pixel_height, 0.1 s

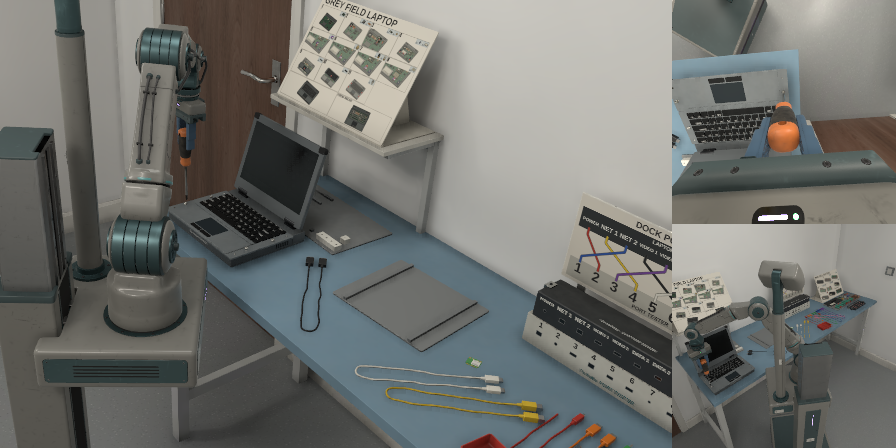R -324 800 1829, -2 100 -2, -65 1 76, 31. Base. Camera 1013, 4 48 87, 100 -8 0

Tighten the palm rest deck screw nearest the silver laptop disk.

R184141213500441500490 B500500500
